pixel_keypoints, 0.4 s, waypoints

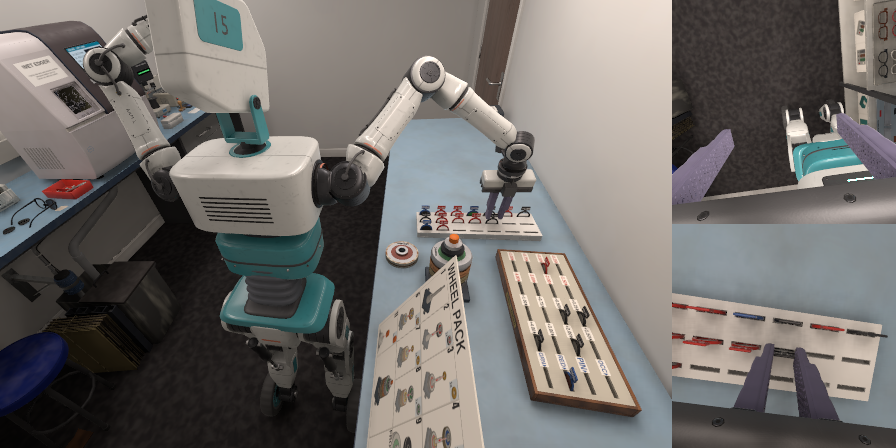R 503 -31 977, 14 64 76, 98 2 -20, 25. L -319 -385 962, 11 78 62, 97 4 -22, 128. Base. Camera 700, -11 -77 -62

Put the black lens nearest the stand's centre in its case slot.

R673416442659461447666461450 L385252500 B500500500
